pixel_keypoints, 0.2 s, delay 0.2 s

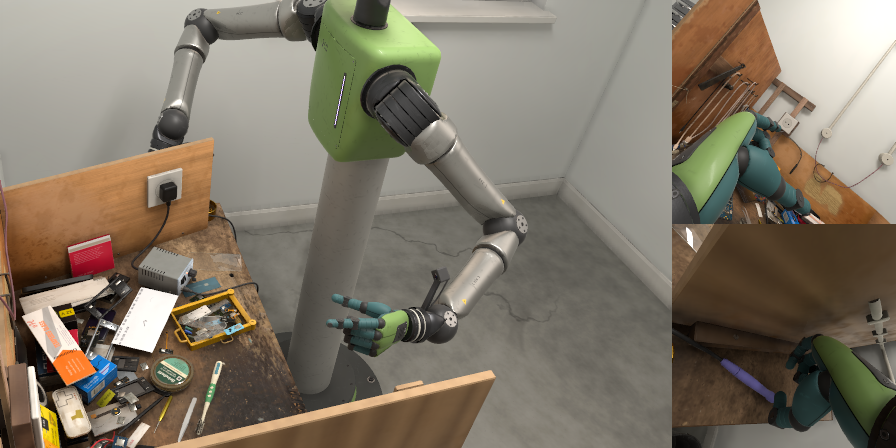R -467 -32 1678, -49 69 53, 3 63 -78, 20, tips 16 22 107, 17 71 108, 6 44 74, -10 40 66, -21 39 60. L -1 150 1192, -97 -26 0, 7 -26 96, 72, tips 15 12 123, 16 -105 124, 6 -44 74, -10 -40 66, -21 -39 60. Camera 1128, 17 -77 -61

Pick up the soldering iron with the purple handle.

R323437518306483515304495519t501499500i500500499m499500500r500500501l500500500 L566655500500615498497643502t500500500i500500500m500500500r500500500l500500500
